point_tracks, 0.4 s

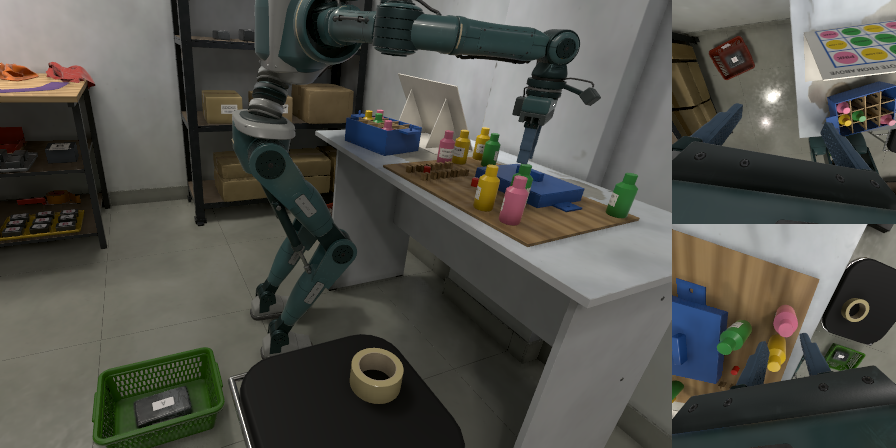R 399 -145 854, -7 90 44, -55 33 -76, 44. L 200 -756 1645, -6 90 43, 9 43 -90, 110. Base. Camera 1119, 7 -90 -43
0: (541.5, 95.1, 0.802)
1: (527.8, 151.1, 0.879)
2: (521.8, 157.3, 0.830)
10: (387.8, 2.6, 1.593)
11: (387.7, 36.6, 1.586)
12: (381.5, 35.9, 1.703)
base: (0.000, 0.000, 0.000)

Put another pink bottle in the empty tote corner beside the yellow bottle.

0: (544.2, 95.1, 0.797)
1: (531.0, 151.8, 0.872)
2: (524.6, 157.8, 0.824)
10: (387.8, 2.6, 1.593)
11: (387.7, 36.6, 1.587)
12: (381.5, 35.9, 1.703)
